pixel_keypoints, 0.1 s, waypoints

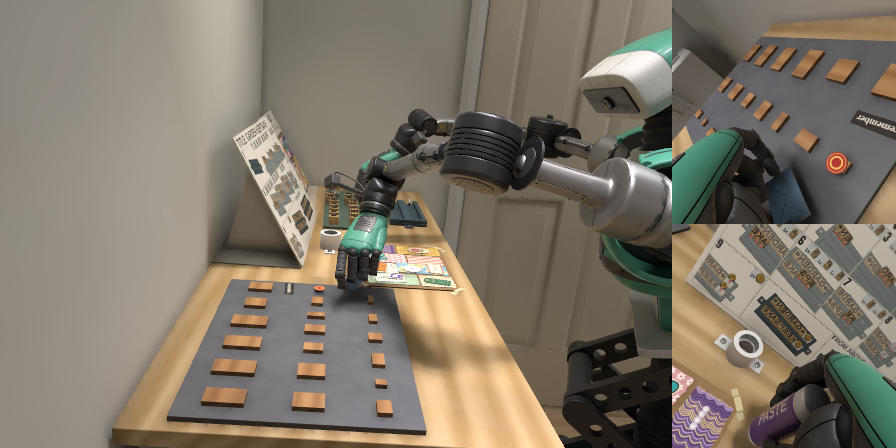R 94 -48 1393, -3 96 27, -100 -3 0, 24, tips 15 26 124, 24 65 125, 6 64 125, -10 43 56, -22 42 51. L 27 114 1067, -7 96 28, 38 -24 90, 28, tips 16 -17 107, 16 -76 108, 6 -43 71, -10 -41 63, -22 -39 58. Base. Camera 440, 6 -96 -28

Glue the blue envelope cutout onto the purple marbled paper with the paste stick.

R540396500544470500531469500t501510498i499494499m500497499r500499501l500500501 L519495499517582497509593501t500499500i500502500m500500501r500500500l500500500 B500500500
